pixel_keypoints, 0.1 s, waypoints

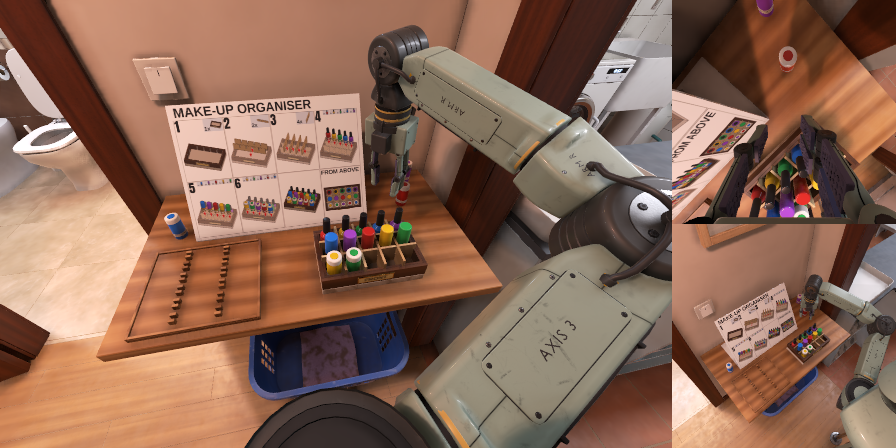R 111 -96 592, 7 65 75, 81 40 -43, 41. Base. Camera 477, 0 -72 -70

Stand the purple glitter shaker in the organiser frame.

R561347598547408588569420590 B500500500
